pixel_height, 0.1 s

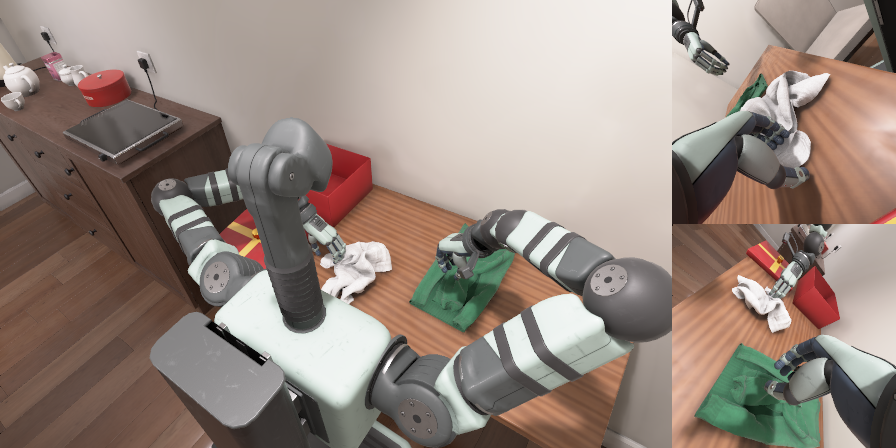R 167 731 615, 3 100 -4, -58 5 81, 18, tips 13 24 104, 17 55 105, 4 55 106, -10 55 102. L -120 843 794, 5 100 -3, -82 6 56, 47, tips 12 -10 104, 18 -69 105, 3 -69 105, -10 -69 102. Base. Camera 863, -8 67 73, 99 11 0

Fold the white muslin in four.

R451270132t500500500i500500500m500500500r500500500 L326256017500500500501t500500500i500499500r500500500 B500500500
